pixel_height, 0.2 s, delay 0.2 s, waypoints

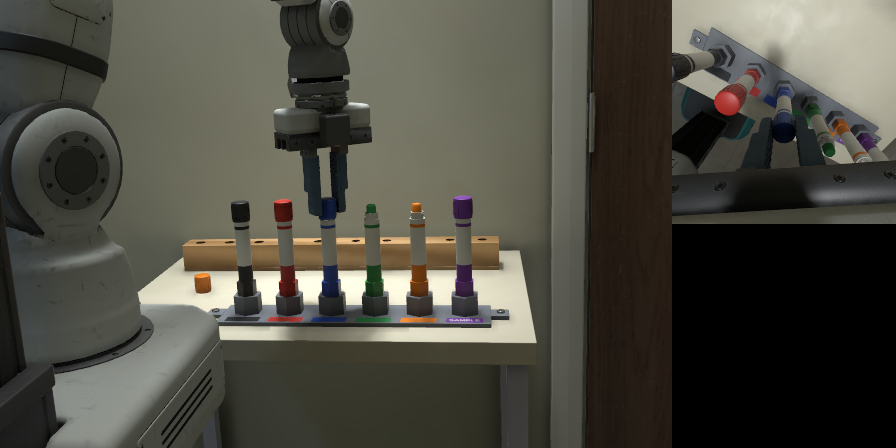R -22 205 999, 0 100 0, 90 0 44, 22. Base. Camera 353, -1 23 97, 100 5 0

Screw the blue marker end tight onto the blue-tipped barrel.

R326203148500614499494 B500500500
